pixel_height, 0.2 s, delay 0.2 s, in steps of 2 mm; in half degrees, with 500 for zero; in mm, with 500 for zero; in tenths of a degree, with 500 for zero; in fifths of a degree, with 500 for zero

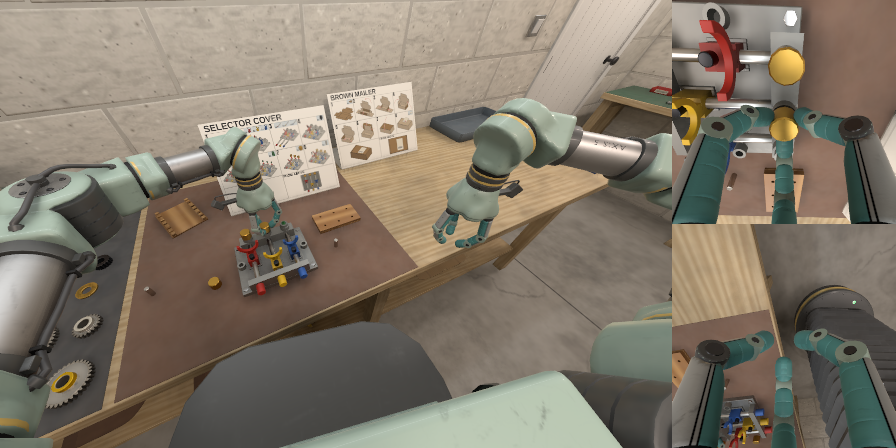R 261 387 330, 0 100 0, -27 0 -96, 24, tips 0 -20 147, 17 10 147, -17 10 147. L -209 479 448, 0 100 -1, -84 0 55, 22, tips 0 19 146, 17 -10 146, -16 -9 146. Base. Head -12 46. Camera 1378, 0 72 69, 100 0 0

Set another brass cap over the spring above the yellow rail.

R450235495500500500501t500500500i500500500m500500500 L264225450500624499485t500475486i472519480m529517479 B500500500
